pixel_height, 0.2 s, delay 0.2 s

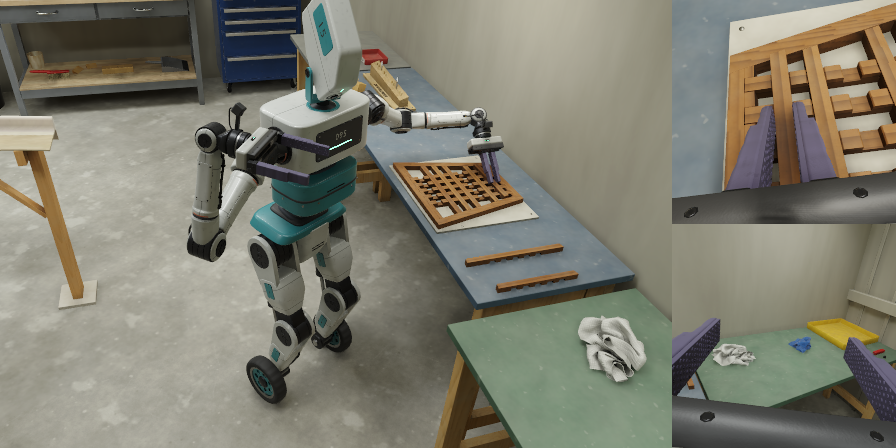R -25 638 1117, 95 7 -31, -31 1 -95, 128. L 641 1090 1835, 21 66 -72, -96 0 -28, 19. Base. Camera 1130, 2 58 81, 100 -4 0

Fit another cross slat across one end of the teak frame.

L493181030500500500481 B500500500
